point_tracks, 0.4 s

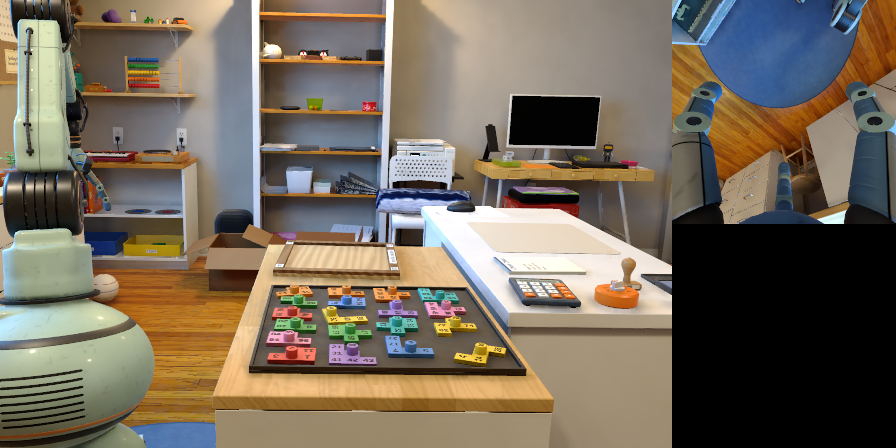R -660 -42 1558, -2 98 21, -94 5 -33, 142, tips 0 -82 147, 71 41 147, -71 41 147. Base. Camera 1197, 2 -98 -21
0: (68.3, 158.2, 1.534)
1: (106.0, 204.8, 1.585)
2: (35.9, 207.5, 1.532)
3: (0.000, -0.082, 0.147)
4: (0.071, 0.041, 0.147)
5: (-0.071, 0.041, 0.147)
base: (0.000, 0.000, 0.000)

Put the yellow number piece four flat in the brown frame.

0: (67.9, 158.0, 1.532)
1: (105.8, 204.6, 1.584)
2: (35.6, 207.4, 1.530)
base: (0.022, -0.010, -0.022)
